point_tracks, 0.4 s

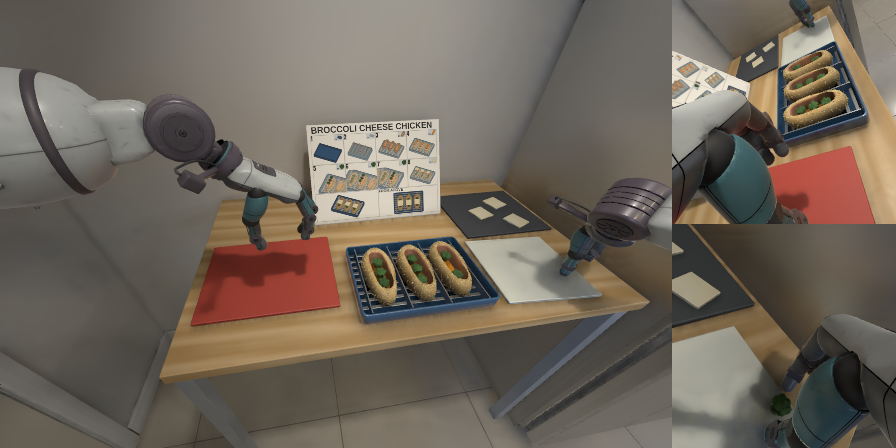R 590 99 644, 1 79 61, 83 -35 44, 23, tips 21 28 154, 22 88 155, 9 55 93. L -106 23 519, -1 79 61, -90 25 -34, 67, tips 22 -14 153, 30 -101 155, 6 -102 155. Base. Camera 1367, 0 -79 -61
0: (601.5, 224.8, 0.571)
1: (567.6, 266.2, 0.635)
2: (575.1, 259.0, 0.654)
3: (0.021, 0.028, 0.154)
4: (0.022, 0.088, 0.155)
5: (0.009, 0.055, 0.093)
10: (274.3, 181.5, 0.446)
11: (260.7, 240.7, 0.505)
12: (302.9, 229.0, 0.534)
13: (0.022, -0.014, 0.153)
14: (0.030, -0.101, 0.155)
15: (0.006, -0.102, 0.155)
base: (0.000, 0.000, 0.000)

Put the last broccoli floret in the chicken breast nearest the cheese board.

0: (601.7, 224.4, 0.570)
1: (568.8, 264.6, 0.638)
2: (573.6, 260.0, 0.650)
3: (0.021, 0.039, 0.154)
4: (0.024, 0.078, 0.155)
10: (274.3, 181.4, 0.446)
11: (260.5, 240.6, 0.504)
12: (303.0, 228.9, 0.534)
